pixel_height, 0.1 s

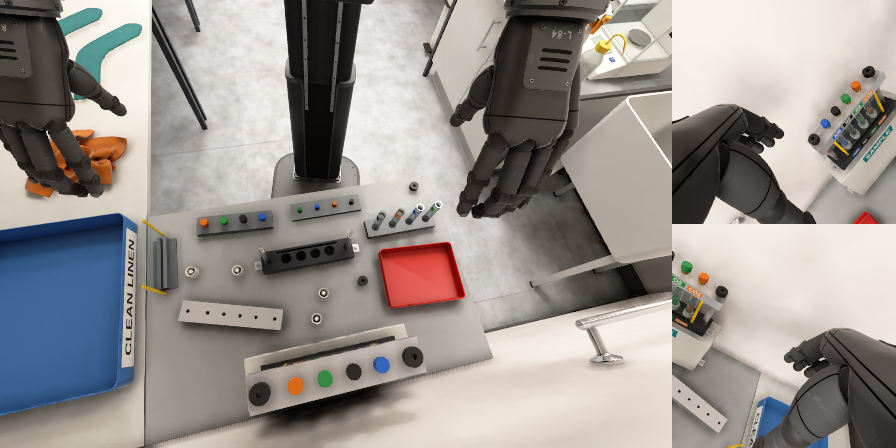R -221 280 189, 0 100 0, -3 0 -100, 81, tips 13 -10 103, 18 89 104, 3 90 105, -11 90 102, -24 88 86. L 140 234 160, 0 100 0, 3 0 100, 81, tips 13 10 103, 18 -89 104, 3 -90 105, -11 -90 102, -24 -88 86. Base. Camera 829, 7 93 36, 100 -8 0

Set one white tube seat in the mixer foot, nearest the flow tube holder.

R102146549500500500500 L463161594500500500500 B543483551
